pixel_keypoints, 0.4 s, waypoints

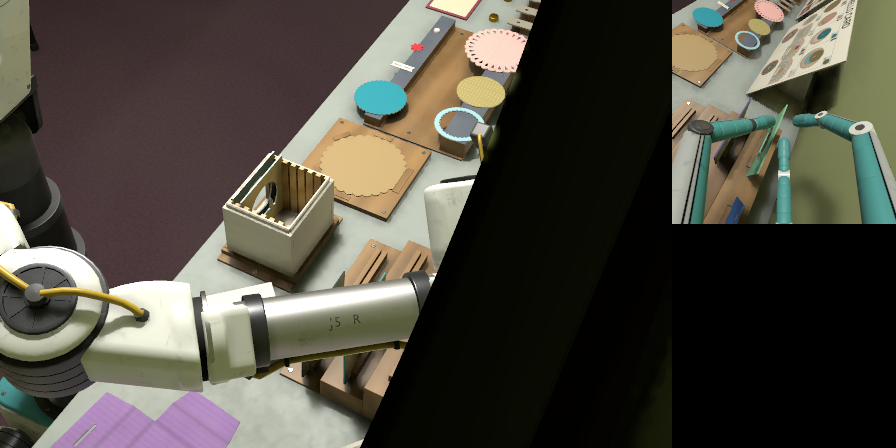R 215 -14 989, 34 -3 94, 88 37 -30, 25, tips 0 -19 199, 16 9 199, -16 9 199. Base. Camera 978, 1 -66 -75

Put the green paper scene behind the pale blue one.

R662496510664483507692500510t500504499i494496498m507496498 B500500500
